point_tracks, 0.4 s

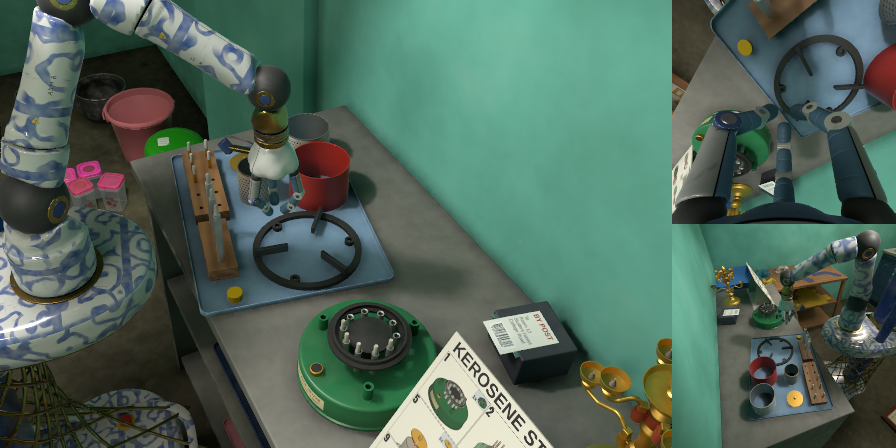R -112 -36 1299, -1 74 68, 73 -46 51, 16, tips 0 -17 146, 14 8 146, -14 8 146. Base. Camera 1052, 4 -74 -68
0: (271.6, 152.2, 1.217)
1: (267.3, 208.2, 1.289)
2: (282.5, 199.6, 1.308)
3: (0.000, -0.017, 0.146)
4: (0.014, 0.008, 0.146)
5: (-0.014, 0.008, 0.146)
base: (0.000, 0.000, 0.000)

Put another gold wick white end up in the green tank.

0: (241.1, 124.0, 1.271)
1: (240.2, 180.2, 1.342)
2: (251.2, 170.1, 1.365)
3: (0.000, -0.016, 0.146)
4: (0.013, 0.008, 0.146)
5: (-0.013, 0.008, 0.146)
